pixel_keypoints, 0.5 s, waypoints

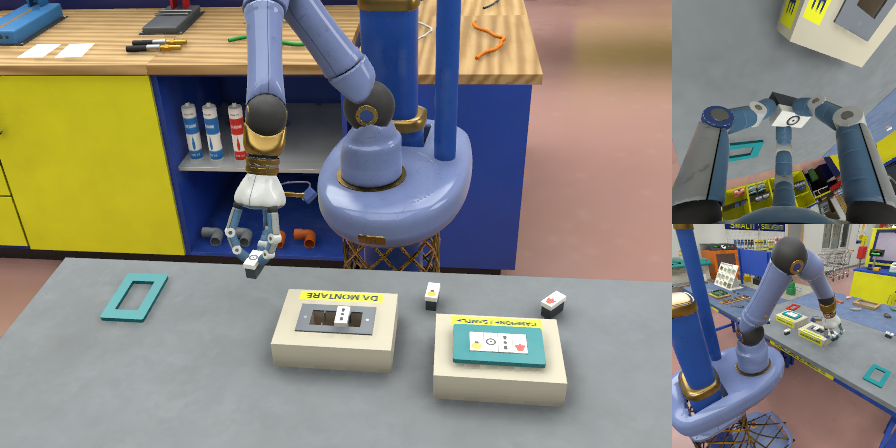R -145 56 1304, -9 98 15, -30 12 -95, 21, tips 0 -18 146, 16 9 145, -16 9 145. Base. Camera 847, -6 -85 -53

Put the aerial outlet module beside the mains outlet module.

R473474452473575445470579454t500510495i486492493m515493492
